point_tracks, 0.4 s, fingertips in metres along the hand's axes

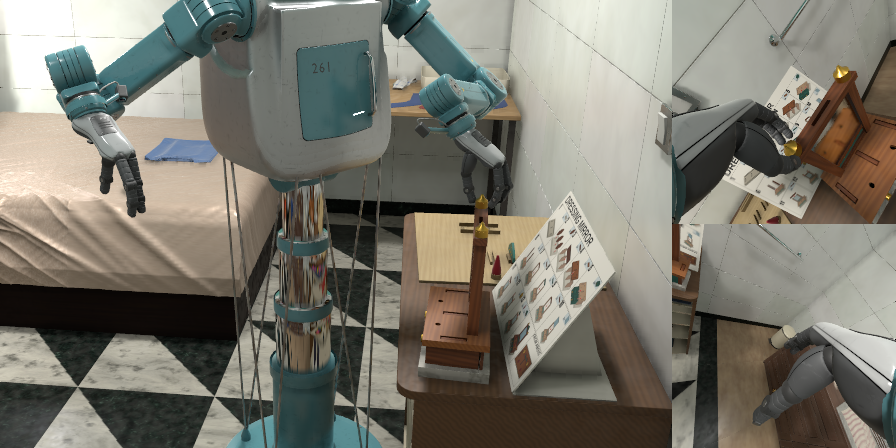R -355 -45 1263, -1 92 38, 65 30 -70, 96, tips 15 -12 123, 21 106 124, 4 106 125. L 295 -51 1537, 2 93 36, -86 -17 49, 28, tips 15 -25 124, 24 -68 125, 7 -68 125. Base. Camera 832, 1 -93 -38
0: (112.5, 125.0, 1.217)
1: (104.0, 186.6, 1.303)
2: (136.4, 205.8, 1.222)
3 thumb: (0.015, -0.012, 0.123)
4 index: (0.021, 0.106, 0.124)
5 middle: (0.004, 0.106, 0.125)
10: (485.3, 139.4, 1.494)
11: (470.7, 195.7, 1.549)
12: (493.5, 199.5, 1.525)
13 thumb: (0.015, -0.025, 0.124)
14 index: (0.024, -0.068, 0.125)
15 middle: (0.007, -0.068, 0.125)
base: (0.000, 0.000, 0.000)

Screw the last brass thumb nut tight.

0: (112.8, 125.1, 1.217)
1: (104.3, 186.7, 1.303)
2: (136.7, 205.8, 1.223)
10: (486.0, 139.0, 1.495)
11: (473.7, 195.6, 1.548)
12: (491.7, 198.8, 1.528)
13 thumb: (0.015, -0.028, 0.124)
14 index: (0.024, -0.064, 0.125)
15 middle: (0.007, -0.061, 0.125)
